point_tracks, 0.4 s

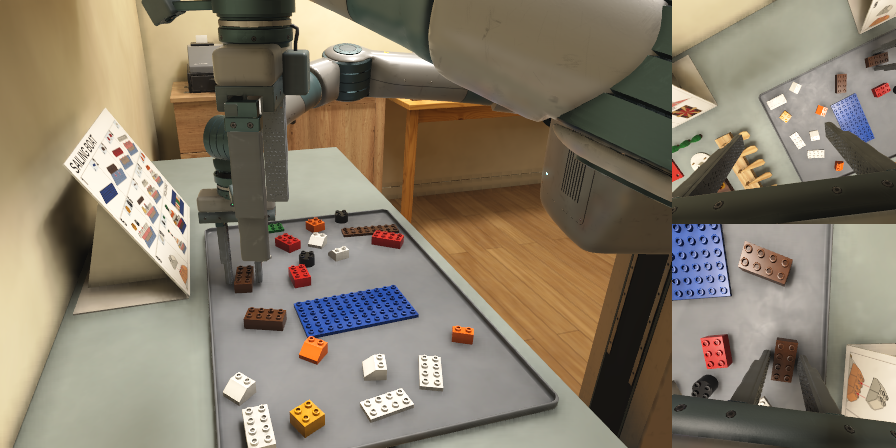R -170 95 914, 0 91 42, -100 4 -8, 43. L -69 -9 499, 0 91 42, 4 -42 91, 128. Camera 1295, 0 -91 -42
0: (237.6, 215.0, 0.863)
1: (260.3, 273.1, 0.917)
2: (225.9, 274.8, 0.911)
10: (259.0, 93.8, 0.449)
11: (277.1, 188.1, 0.566)
12: (253.2, 248.5, 0.432)

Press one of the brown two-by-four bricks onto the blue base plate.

0: (237.4, 214.9, 0.863)
1: (248.6, 273.6, 0.915)
2: (237.5, 274.2, 0.913)
10: (258.8, 93.9, 0.449)
11: (277.0, 188.2, 0.567)
12: (253.0, 248.5, 0.432)
